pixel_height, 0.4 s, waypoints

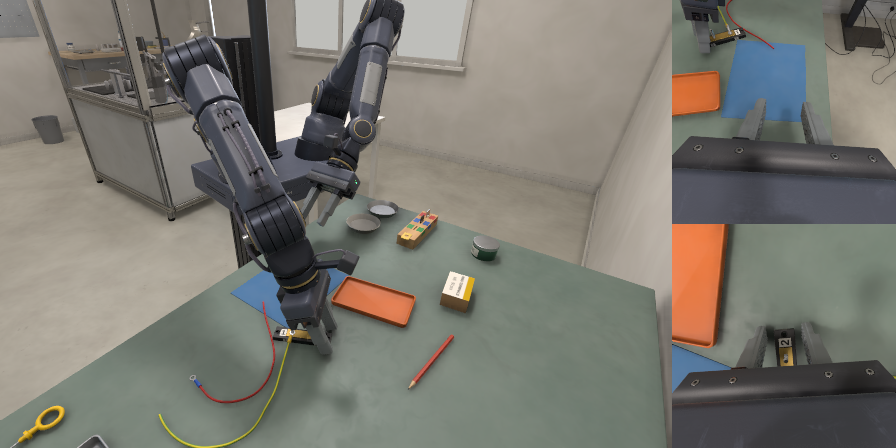R -6 473 421, 34 94 -5, -15 0 -99, 42. L -44 388 679, -45 64 -62, -80 1 60, 42. Camera 489, 1 51 86, 100 -2 0

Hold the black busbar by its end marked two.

R326333018500500500458 L312216101
